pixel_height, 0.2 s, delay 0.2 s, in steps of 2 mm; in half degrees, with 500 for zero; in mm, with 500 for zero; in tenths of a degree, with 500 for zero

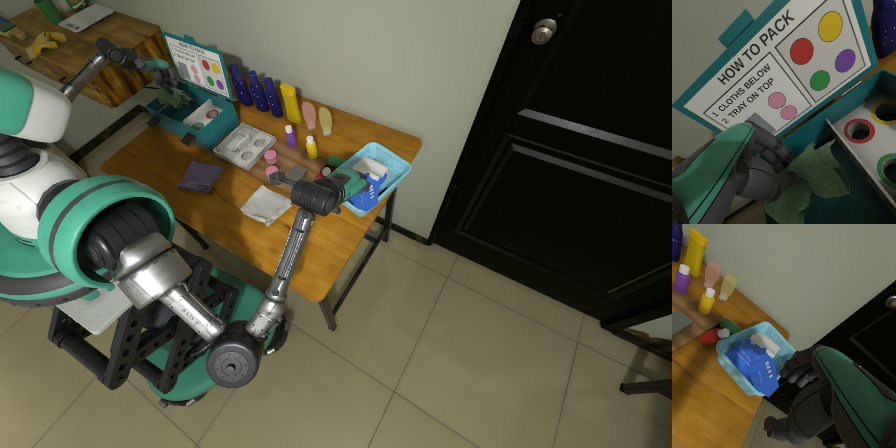R -24 625 450, 7 99 13, 47 -15 87, 55, tips 15 11 124, 21 82 125, 4 82 125, -12 82 122, -27 85 109. L -658 681 1020, -1 100 0, -53 0 -85, 1, tips 17 -38 124, 26 -53 125, 5 -54 126, -12 -48 122, -28 -49 110. Base. Camera 1528, -6 86 51, 100 7 0

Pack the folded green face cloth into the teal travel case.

R343197452500500500501t500499500i500500500r500500500l500500500 L173090418500500500499t502466483i493516492m500512494r500501500l500500500 B500500500
